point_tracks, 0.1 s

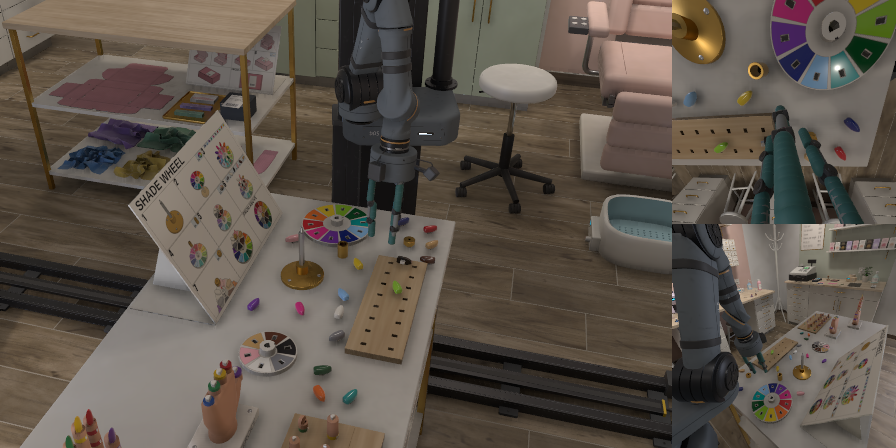R 113 18 1610, -6 91 42, -37 -41 83, 48. Base. Camera 985, 1 -82 -57
0: (389.8, 181.8, 1.560)
1: (391.4, 237.4, 1.582)
2: (378.4, 224.8, 1.639)
base: (0.000, 0.000, 0.000)

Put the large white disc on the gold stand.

0: (367.0, 173.1, 1.590)
1: (363.6, 227.2, 1.618)
2: (363.6, 213.0, 1.678)
